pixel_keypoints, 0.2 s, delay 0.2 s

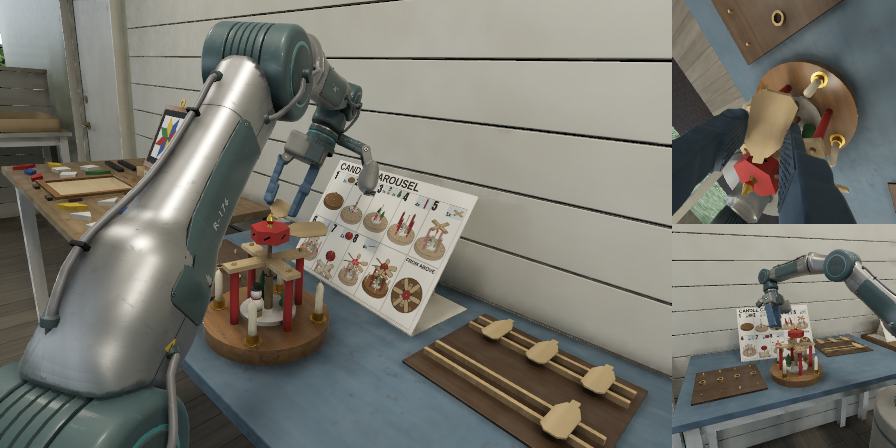R -93 -29 814, -40 91 -7, 91 41 9, 34. Base. Camera 442, 7 -95 -31

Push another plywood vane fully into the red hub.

R479412511443482506463497505 B500500500
